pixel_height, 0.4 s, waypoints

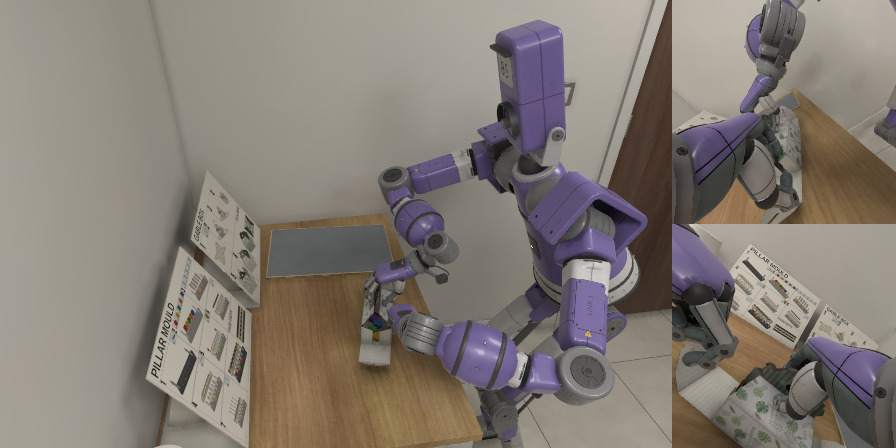R 94 845 932, -26 97 0, -97 -26 0, 20, tips 15 33 122, 21 67 125, 4 68 125, -12 64 122. L 141 845 806, -4 97 24, 16 24 -96, 17, tips 17 -23 106, 17 -67 107, 6 -43 74, -10 -40 67. Base. Camera 948, -2 54 84, 100 3 0

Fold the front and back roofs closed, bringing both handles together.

R379301100500500500480t501508499i500493499m500497499r500498500 L394345094495509499497t500496499i500501500m500499500r500500499
